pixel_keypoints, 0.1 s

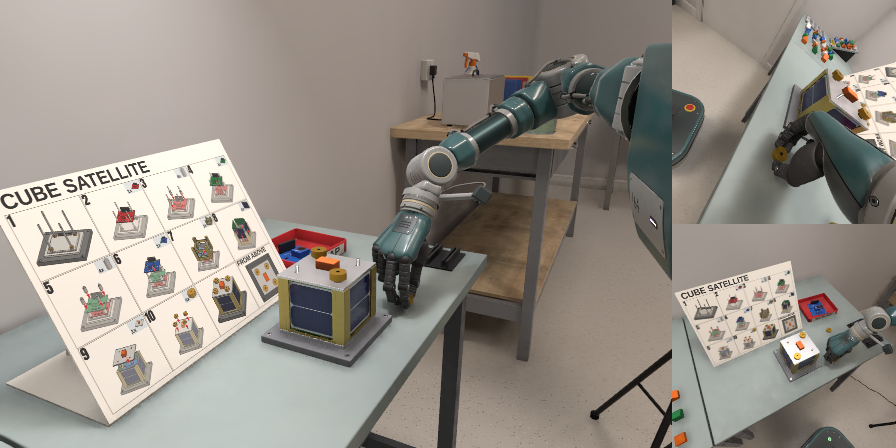R 118 120 912, 0 95 31, -58 25 -77, 18, tips 15 29 124, 24 62 126, 6 62 125, -10 40 64, -21 39 58. Base. Camera 420, -1 -95 -31

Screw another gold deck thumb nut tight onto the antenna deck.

R570470483570570479565577490t501512496i498491497m500494498r500500497l501500498 B500500500
